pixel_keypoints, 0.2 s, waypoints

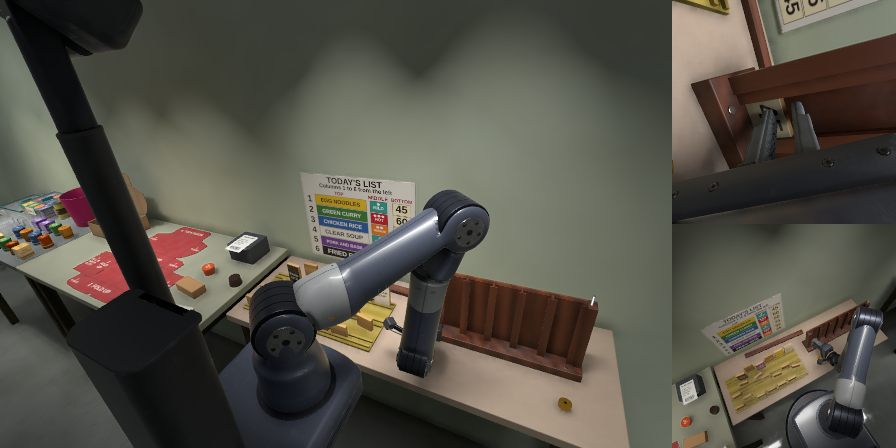R 260 250 984, 37 -22 90, -1 -97 -24, 19. Base. Camera 764, -11 -88 -46

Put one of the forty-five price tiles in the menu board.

R582664485588647489588621488 B500500500
